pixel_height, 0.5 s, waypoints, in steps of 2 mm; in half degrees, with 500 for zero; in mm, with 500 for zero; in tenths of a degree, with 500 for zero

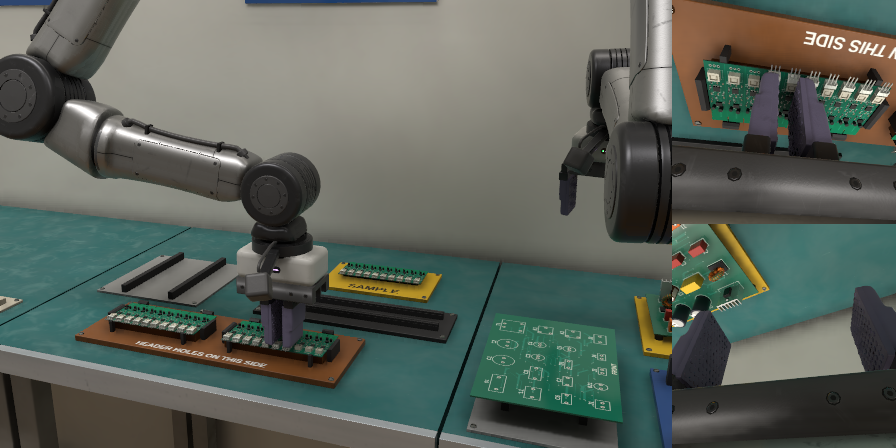R 364 235 868, 8 99 11, -83 0 56, 94. L -61 349 733, 0 100 -1, -94 0 35, 12. Base. Camera 1186, 0 28 96, 100 0 0

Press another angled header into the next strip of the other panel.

R608207476500500500500 L270313425500552500508 B500500500
